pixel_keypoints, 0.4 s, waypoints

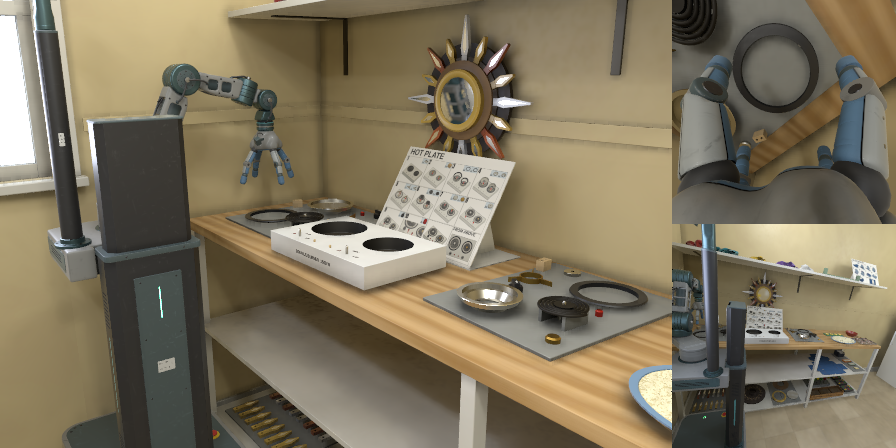R -237 -165 2088, 2 97 25, -58 -19 79, 160, tips 0 -93 158, 93 0 158, 0 93 158, -93 0 158. Base. Camera 505, -2 -97 -25

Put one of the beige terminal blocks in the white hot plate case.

R432376504444432505423423503t500512500i488500500m500488500r512500500
